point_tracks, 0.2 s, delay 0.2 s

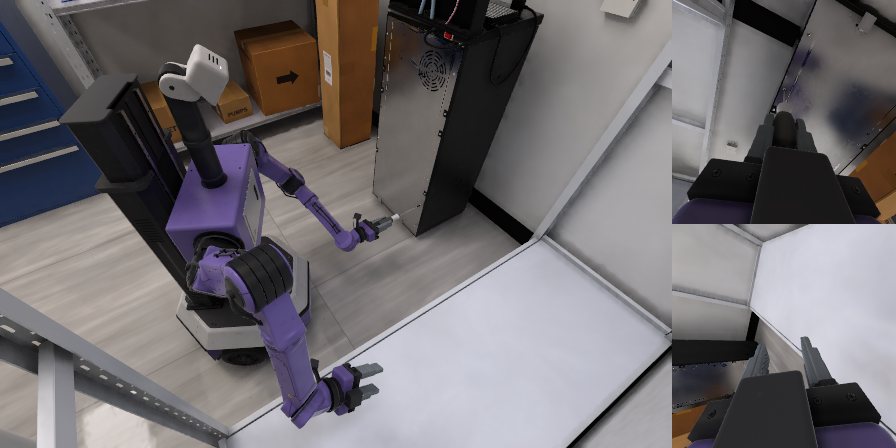R 96 388 807, 80 4 60, -16 98 14, 47. L 221 -10 1411, 86 -40 32, -49 -49 72, 29. Base. Camera 1312, -3 -65 -76
0: (335.0, 390.6, 0.735)
1: (375.5, 365.5, 0.803)
2: (370.9, 389.8, 0.812)
10: (362.5, 231.8, 1.372)
11: (382.0, 218.0, 1.428)
12: (388.8, 223.4, 1.393)
base: (0.000, 0.000, 0.000)

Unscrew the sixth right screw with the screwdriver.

0: (334.9, 390.6, 0.735)
1: (375.5, 365.5, 0.803)
2: (370.9, 389.8, 0.812)
10: (362.7, 231.6, 1.373)
11: (383.9, 216.2, 1.408)
12: (387.2, 224.6, 1.413)
